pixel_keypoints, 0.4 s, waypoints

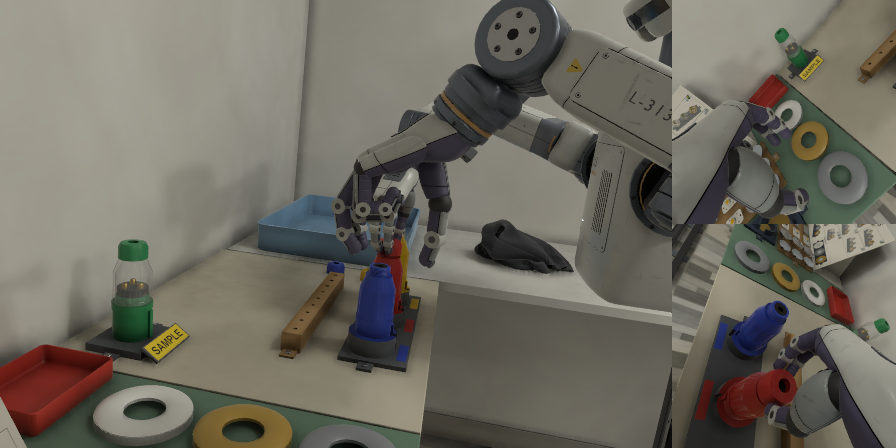R 96 33 989, -11 97 22, -52 13 -84, 36, tips 13 20 124, 24 71 125, 6 72 125, -10 42 55, -22 42 50. L 56 22 567, -9 97 22, 89 18 -42, 59, tips 15 -10 124, 24 -84 126, 6 -84 126, -10 -40 66, -21 -39 60. Camera 1171, 9 -97 -21

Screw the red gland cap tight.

R562426500563527484544527517t507543483i497478493m499479492r500501502l500500502 L568352502594543500517519503t500500500i500500500m500500500r500500500l500500500
